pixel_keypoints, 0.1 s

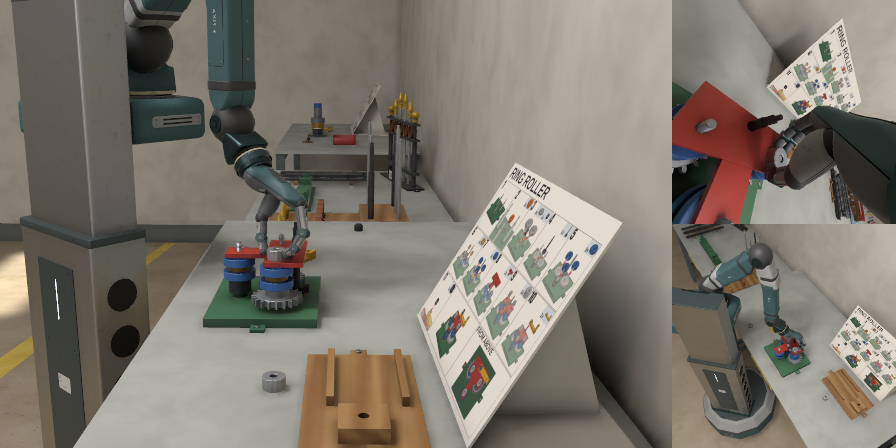R -96 41 1209, -13 99 -8, 92 9 -37, 30, tips 15 21 124, 23 65 125, 6 67 125. Base. Camera 437, 1 -97 -23

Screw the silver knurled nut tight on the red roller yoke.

R451432500434536497449539504t502519495i500491497m499492497 B500500500
